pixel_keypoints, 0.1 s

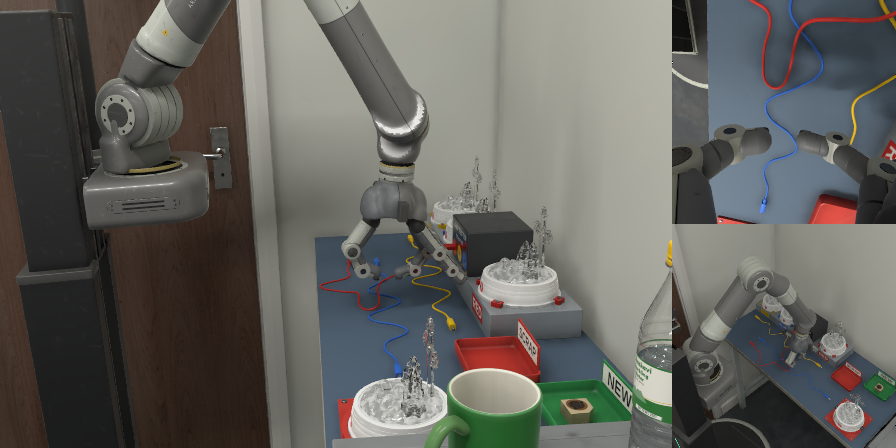R 90 93 1187, -6 95 30, 98 0 19, 23, tips 0 -24 157, 30 125 156, 0 22 160, -30 122 159. Camera 1303, -4 -96 -28

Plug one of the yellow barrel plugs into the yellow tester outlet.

R558495493539592496559593492t500500500i500500500m500500500r500503497
